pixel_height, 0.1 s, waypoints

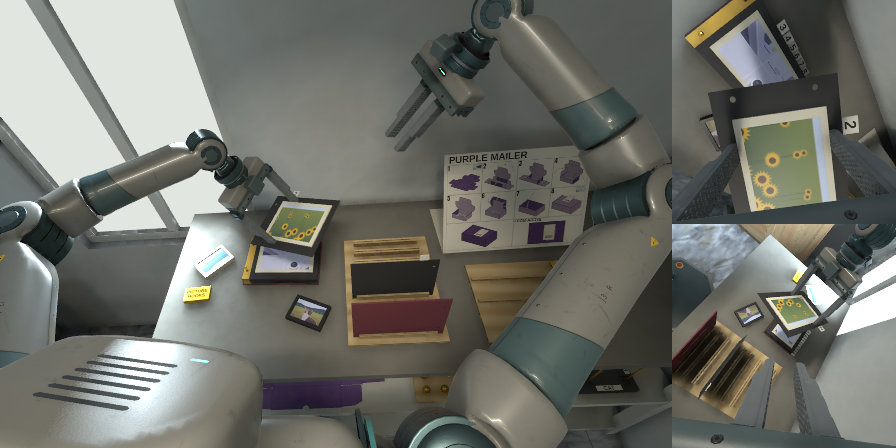R 93 413 593, -52 85 8, -40 -33 85, 26. L -181 658 626, 44 90 6, 43 -27 86, 114. Base. Camera 907, -5 74 67, 100 6 0

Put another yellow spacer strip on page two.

R434162416484554493500 L275232154484458539487 B500501500
